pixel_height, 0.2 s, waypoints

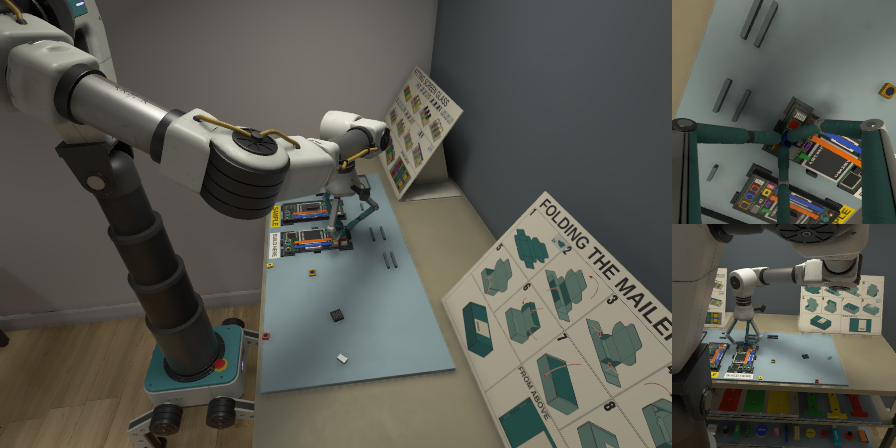R -2 623 751, 0 100 0, -99 0 -11, 12, tips 0 -11 166, 12 5 167, -12 6 167. Base. Camera 633, -2 61 79, 100 4 0

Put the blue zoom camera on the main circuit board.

R344238002499499500496t500500500i497501498m503499499 B500500500
